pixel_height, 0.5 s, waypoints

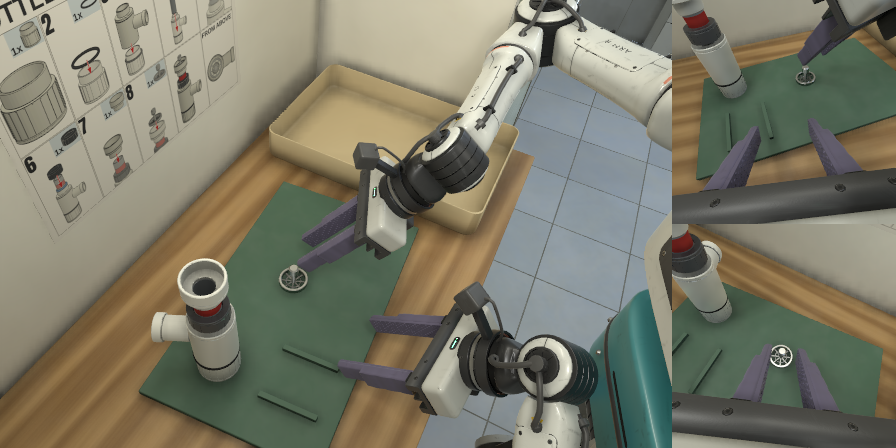R 6 619 486, -63 78 6, 9 0 100, 36. L 84 645 348, -64 64 42, 55 0 84, 70. Base. Camera 711, 5 75 66, 100 -7 0

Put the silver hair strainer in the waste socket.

R294266048 L365345067 B500500500
